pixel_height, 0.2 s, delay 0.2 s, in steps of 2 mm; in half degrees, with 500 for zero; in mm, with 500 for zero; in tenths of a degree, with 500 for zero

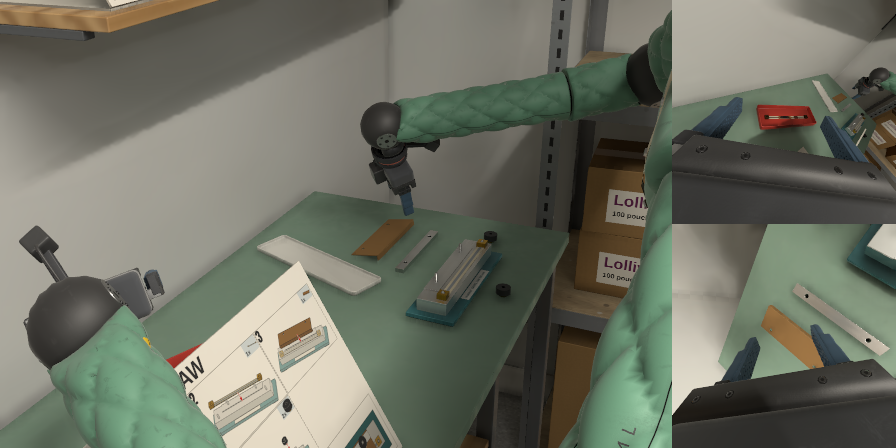R 112 657 1547, 18 88 45, 33 37 -87, 72. L -281 456 800, -20 38 90, 93 -22 30, 110. Base. Camera 1584, -1 42 91, 100 3 0

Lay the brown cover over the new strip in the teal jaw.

R385204450483434449500 L101298564500500500500 B500500500
